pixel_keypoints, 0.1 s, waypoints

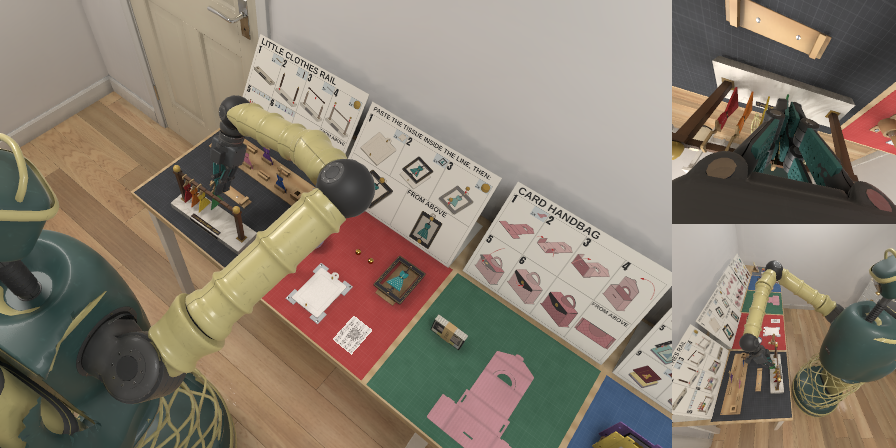R -323 -106 1505, -29 79 55, 80 51 -31, 2. Base. Camera 1310, 4 -57 -82

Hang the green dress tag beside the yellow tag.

R388392496380445495383448497 B500500500
